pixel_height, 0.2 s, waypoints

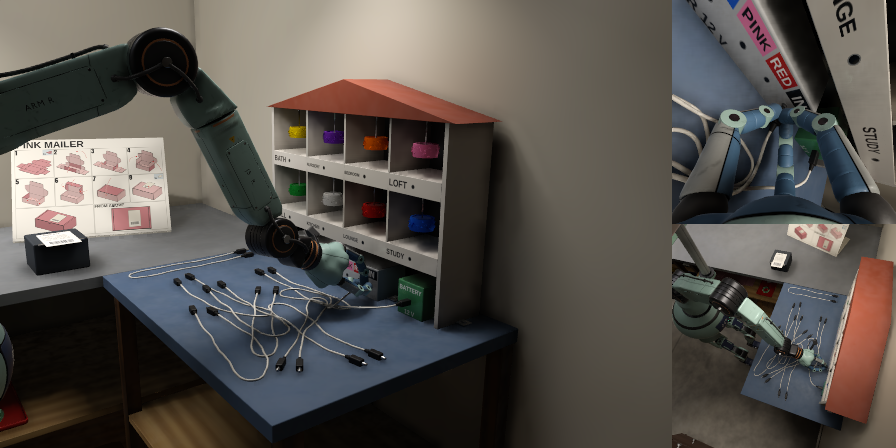R 61 410 1151, 69 51 51, 72 -43 -54, 1, tips 0 -11 146, 1 0 142, -10 9 146. Base. Camera 454, 0 24 97, 100 -1 0

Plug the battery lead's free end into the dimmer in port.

R364281044500497500499t500507497i497498499m510491494 B500500500
